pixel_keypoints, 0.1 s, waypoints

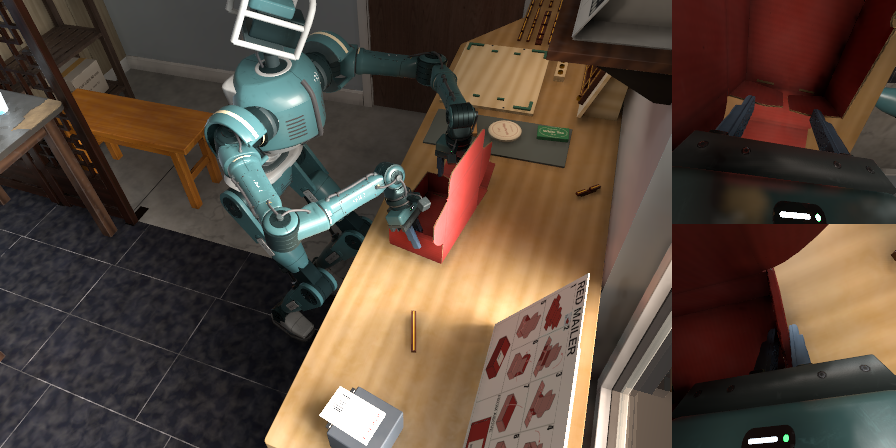R 218 45 1436, 41 79 45, -54 61 -58, 16. L 336 -133 1535, 9 68 73, -84 -34 43, 78. Base. Camera 1145, -10 -68 -73

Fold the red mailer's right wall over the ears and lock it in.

R561478510583527502578537505 L620383506600423507634441505 B500500500
